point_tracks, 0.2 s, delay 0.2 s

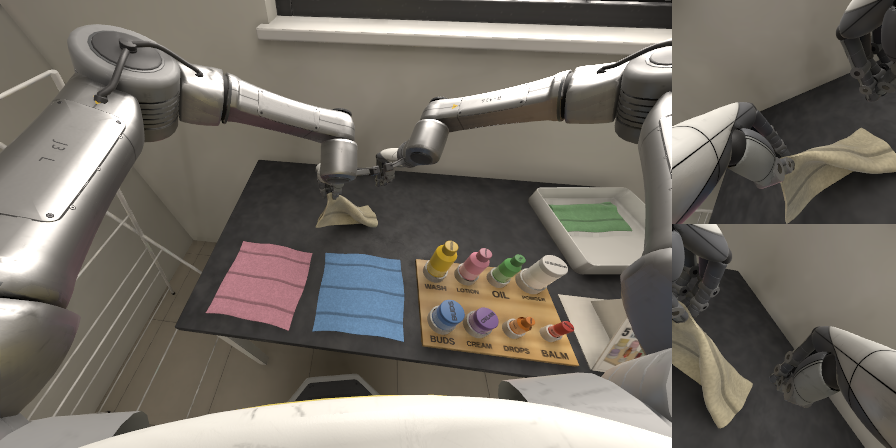R 147 -128 769, 0 61 79, -37 -74 57, 0, tips 20 55 129, 29 58 137, 6 53 133, -11 55 132. L -8 -88 738, 0 61 79, 26 77 -59, 0, tips 18 -46 132, 18 -62 135, 6 -61 135, -11 -56 132. Base. Head -4 52. Camera 693, 0 -61 -79
0: (388.7, 149.4, 0.674)
1: (383.7, 184.1, 0.763)
2: (380.6, 180.0, 0.775)
3: (0.020, 0.055, 0.129)
4: (0.029, 0.058, 0.137)
5: (0.006, 0.053, 0.133)
6: (-0.011, 0.055, 0.132)
10: (332.2, 161.4, 0.643)
11: (333.3, 196.1, 0.732)
12: (331.6, 191.4, 0.744)
13: (0.018, -0.046, 0.132)
14: (0.018, -0.062, 0.135)
15: (0.006, -0.061, 0.135)
16: (-0.011, -0.056, 0.132)
base: (0.000, 0.000, 0.000)
head: (-0.069, 0.908)

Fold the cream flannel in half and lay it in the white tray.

0: (392.1, 148.0, 0.667)
1: (386.6, 184.2, 0.754)
2: (382.5, 178.0, 0.771)
3: (0.016, 0.037, 0.132)
4: (0.028, 0.064, 0.138)
5: (0.006, 0.062, 0.135)
6: (-0.011, 0.062, 0.132)
10: (332.7, 158.0, 0.637)
11: (333.6, 193.5, 0.726)
12: (332.1, 188.8, 0.738)
13: (0.021, -0.073, 0.118)
14: (0.021, -0.041, 0.126)
15: (0.006, -0.052, 0.131)
16: (-0.011, -0.055, 0.132)
